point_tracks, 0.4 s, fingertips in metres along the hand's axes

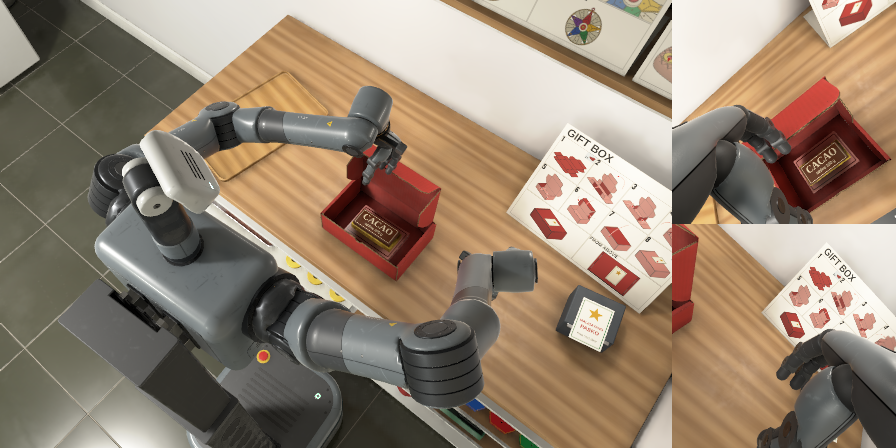R 347 124 1226, -7 60 80, 58 -63 52, 55, tips 17 11 124, 27 82 125, 6 83 124, -16 82 121. L 93 -117 1312, -25 72 65, -59 41 -69, 62, tips 17 -7 124, 27 -85 125, 6 -87 125, -16 -86 121. Base. Camera 2245, -3 -48 -88
0: (517.2, 249.8, 1.130)
1: (491.4, 293.9, 1.206)
2: (506.8, 269.9, 1.245)
3 thumb: (0.017, 0.011, 0.124)
4 index: (0.027, 0.082, 0.125)
5 middle: (0.006, 0.083, 0.124)
6 ring: (-0.016, 0.082, 0.121)
10: (393.1, 127.5, 1.235)
11: (366.1, 177.8, 1.284)
12: (385.9, 165.1, 1.341)
13 thumb: (0.017, -0.007, 0.124)
14 index: (0.027, -0.085, 0.125)
15 middle: (0.006, -0.087, 0.125)
16 ring: (-0.016, -0.086, 0.121)
base: (0.000, 0.000, 0.000)

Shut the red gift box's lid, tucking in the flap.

0: (517.4, 249.9, 1.131)
1: (491.6, 293.9, 1.207)
2: (506.8, 270.0, 1.246)
10: (419.0, 105.1, 1.289)
11: (391.1, 154.4, 1.329)
12: (407.8, 145.7, 1.389)
13 thumb: (0.017, -0.009, 0.124)
15 middle: (0.006, -0.085, 0.125)
